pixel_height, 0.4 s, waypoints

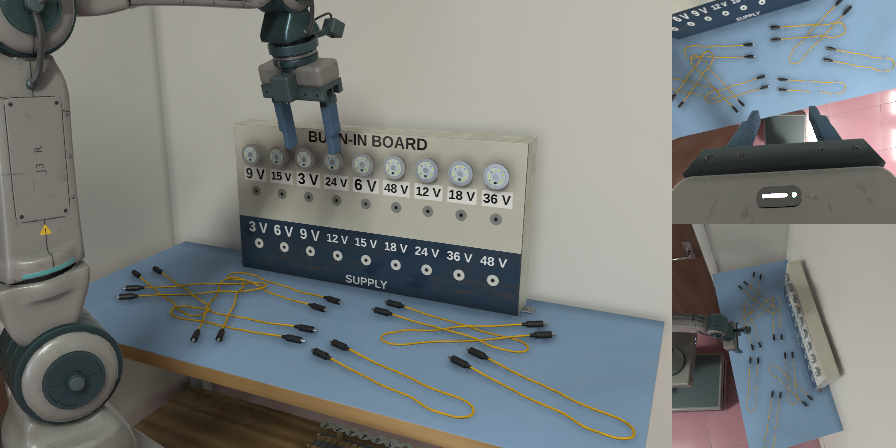R -39 176 995, 14 97 20, 80 0 -59, 70. Base. Camera 545, -1 29 96, 100 2 0

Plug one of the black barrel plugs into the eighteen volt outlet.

R350149335543484473456 B500500500
